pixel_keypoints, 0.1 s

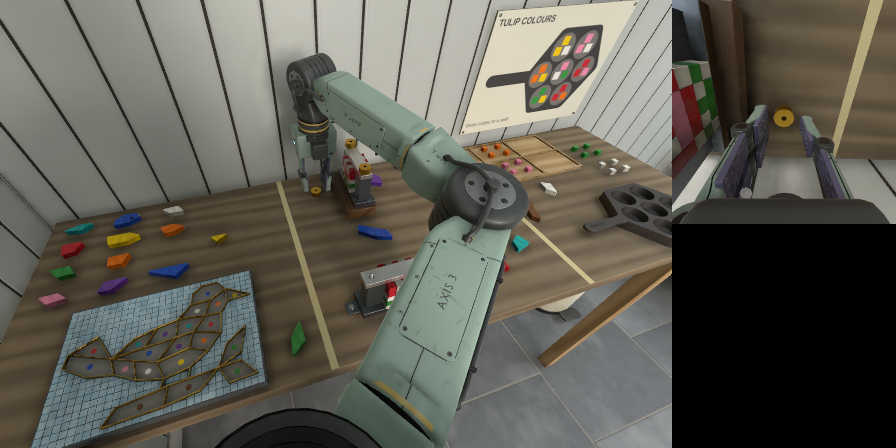R -49 -101 732, -3 64 76, -94 24 -23, 37. Base. Camera 487, 0 -71 -71

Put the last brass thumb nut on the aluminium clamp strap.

R477380517490439514467446515 B500500500
